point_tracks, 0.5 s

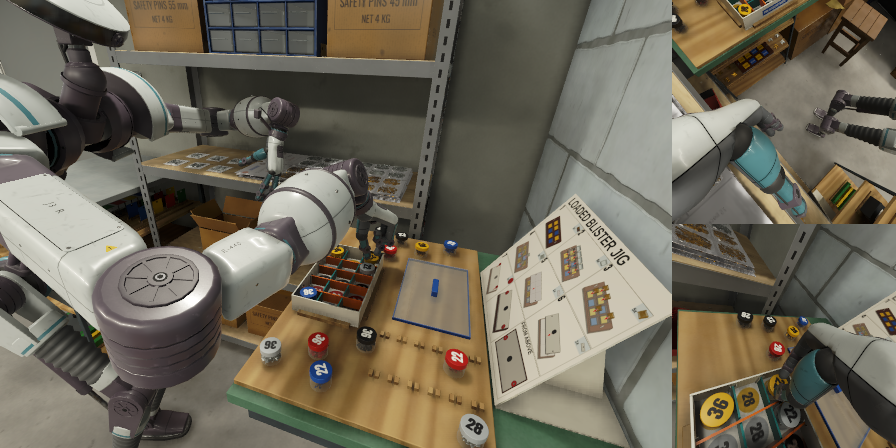R 101 73 864, -5 88 47, 90 -16 41, 4, tips 21 39 154, 24 72 155, 9 55 83. L -294 -154 1125, -76 52 40, -50 -85 16, 119, tips 21 14 152, 30 -130 154, 6 -130 154. Base. Camera 1352, 4 -90 -44
0: (378.0, 210.0, 0.807)
1: (368.9, 251.2, 0.859)
2: (376.5, 249.4, 0.869)
3: (0.021, 0.039, 0.154)
4: (0.024, 0.072, 0.155)
5: (0.009, 0.055, 0.083)
10: (274.3, 158.1, 1.078)
11: (241.8, 162.2, 1.137)
12: (259.8, 195.4, 1.114)
13: (0.021, 0.014, 0.152)
14: (0.030, -0.130, 0.154)
15: (0.006, -0.130, 0.154)
base: (0.000, 0.000, 0.000)

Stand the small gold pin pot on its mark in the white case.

0: (378.0, 209.9, 0.807)
1: (368.1, 251.3, 0.858)
2: (377.3, 249.2, 0.869)
3: (0.021, 0.039, 0.153)
4: (0.023, 0.079, 0.155)
5: (0.009, 0.056, 0.089)
10: (274.2, 158.0, 1.078)
11: (241.7, 162.2, 1.137)
12: (259.7, 195.3, 1.114)
